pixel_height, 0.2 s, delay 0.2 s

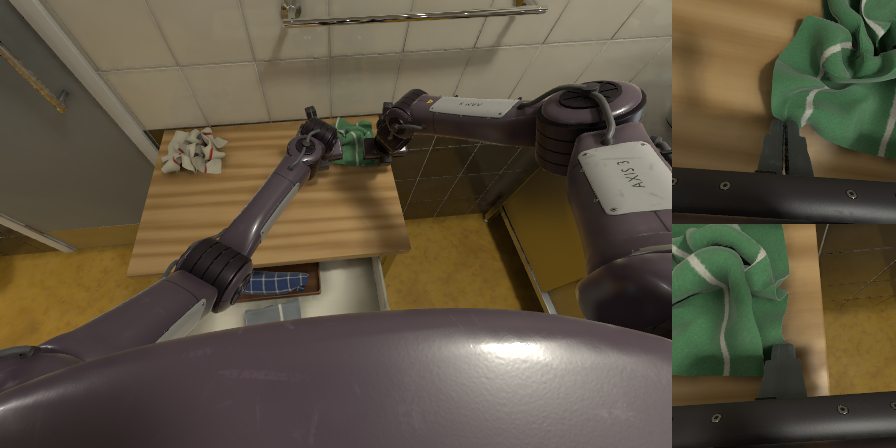R 122 643 571, -5 90 44, 99 1 11, 0. L -44 636 549, -3 90 43, 98 -5 17, 2. Base. Camera 785, 0 88 47, 100 0 0

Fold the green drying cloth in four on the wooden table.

R375158139500500495503 L320161149500500500501
